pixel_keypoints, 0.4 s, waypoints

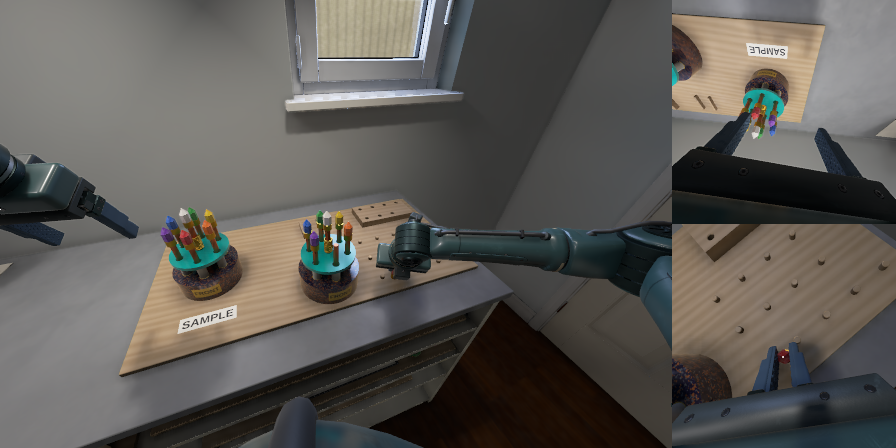R 157 113 606, 10 38 92, 98 10 -14, 15. L -358 13 339, -8 46 88, -99 9 -14, 90. Base. Head -8 36. Camera 496, 0 -81 -59

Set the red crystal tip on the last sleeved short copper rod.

R567521425551544438563545442 L155436500 B500500500 E500500
